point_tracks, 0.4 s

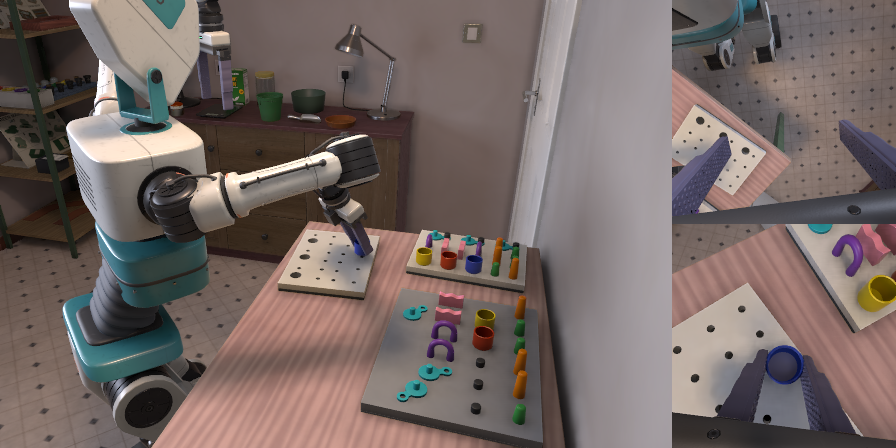R 68 56 1436, 37 68 63, 57 37 -74, 39. L -304 -318 1392, 0 89 45, -56 -37 74, 128. Camera 1555, 0 -89 -45
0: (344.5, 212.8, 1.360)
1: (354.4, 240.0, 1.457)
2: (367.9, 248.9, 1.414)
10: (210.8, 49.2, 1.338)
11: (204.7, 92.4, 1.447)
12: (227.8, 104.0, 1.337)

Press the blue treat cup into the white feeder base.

0: (344.4, 215.7, 1.364)
1: (358.7, 245.6, 1.447)
2: (363.3, 248.6, 1.432)
10: (210.8, 49.2, 1.338)
11: (204.6, 92.4, 1.447)
12: (227.8, 104.0, 1.337)
